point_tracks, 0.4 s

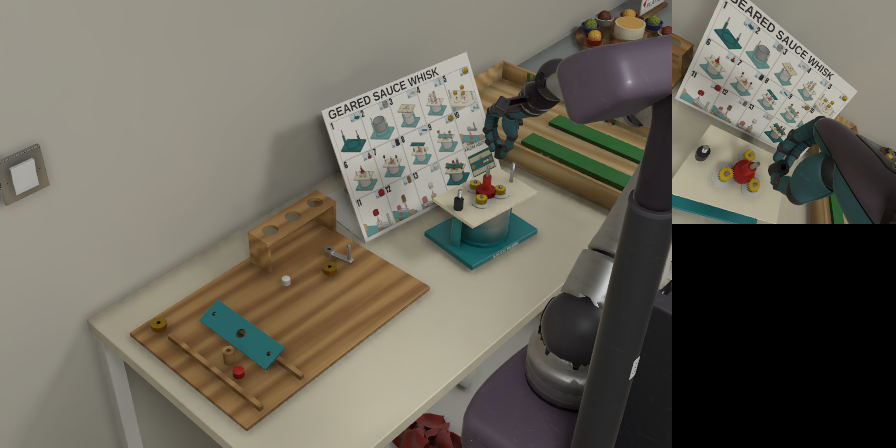R 334 -155 1844, 1 79 61, -50 -53 69, 11, tips 15 34 124, 24 59 125, 6 60 125, -10 43 56, -22 42 51. Base. Camera 1248, -1 -79 -62
0: (505.5, 95.4, 1.771)
1: (503.8, 150.6, 1.834)
2: (494.4, 143.4, 1.855)
3: (0.015, 0.034, 0.124)
4: (0.024, 0.059, 0.125)
5: (0.006, 0.060, 0.125)
6: (-0.010, 0.043, 0.056)
7: (-0.022, 0.042, 0.051)
base: (0.000, 0.000, 0.000)

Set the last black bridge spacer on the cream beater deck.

0: (523.0, 94.0, 1.818)
1: (518.9, 146.6, 1.885)
2: (513.2, 141.9, 1.899)
3: (0.016, 0.050, 0.119)
4: (0.023, 0.053, 0.123)
5: (0.005, 0.051, 0.120)
6: (-0.010, 0.044, 0.055)
